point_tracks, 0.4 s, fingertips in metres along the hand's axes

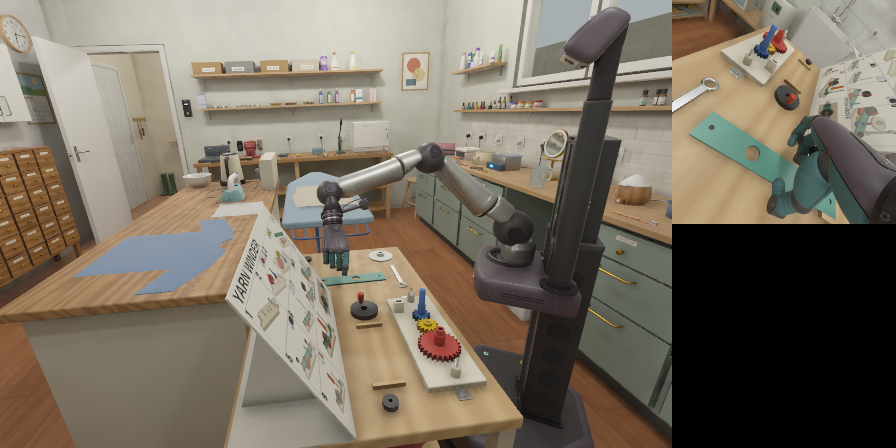R 19 137 922, 5 94 33, 13 33 -94, 31, tips 16 15 107, 16 78 108, 6 44 74, -10 40 66, -21 39 59. Base. Camera 469, -4 -94 -33
0: (339.7, 231.7, 0.882)
1: (340.2, 266.3, 0.946)
2: (342.7, 274.4, 0.899)
3 thumb: (0.016, 0.015, 0.107)
4 index: (0.016, 0.078, 0.108)
5 middle: (0.006, 0.044, 0.074)
6 ring: (-0.010, 0.040, 0.066)
7 little: (-0.021, 0.039, 0.059)
base: (0.000, 0.000, 0.000)

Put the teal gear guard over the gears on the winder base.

0: (341.0, 238.2, 0.889)
1: (340.9, 272.2, 0.953)
2: (343.5, 280.6, 0.905)
3 thumb: (0.016, 0.015, 0.108)
5 middle: (0.006, 0.043, 0.074)
6 ring: (-0.010, 0.040, 0.065)
